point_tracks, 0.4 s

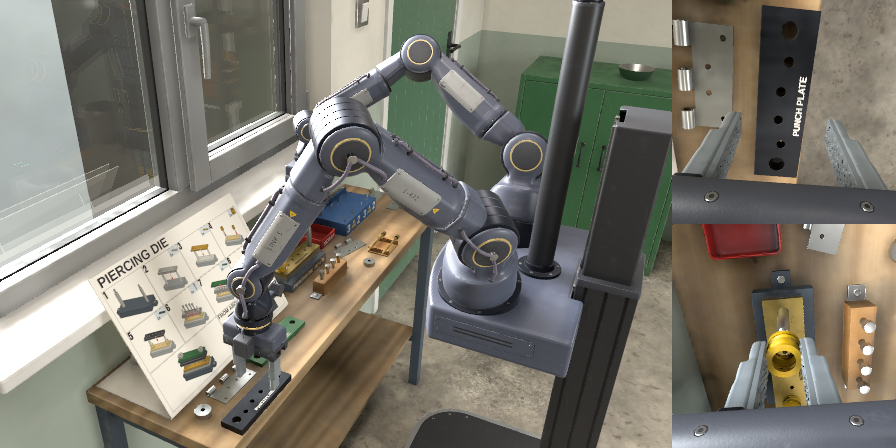R -70 -38 1593, -1 88 47, 89 22 -40, 24. L -149 287 1162, -1 88 47, 88 23 -41, 64. Base. Camera 862, 1 -89 -46
0: (307.5, 165.3, 1.537)
1: (300.5, 206.6, 1.602)
2: (315.4, 210.2, 1.584)
10: (253.1, 323.7, 1.106)
11: (275.1, 382.4, 1.145)
12: (238.0, 367.8, 1.179)
base: (0.000, 0.000, 0.000)

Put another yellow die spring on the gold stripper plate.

0: (307.3, 173.1, 1.548)
1: (304.3, 214.8, 1.607)
2: (311.2, 216.5, 1.599)
10: (253.1, 323.6, 1.106)
11: (275.1, 382.4, 1.145)
12: (238.0, 367.8, 1.179)
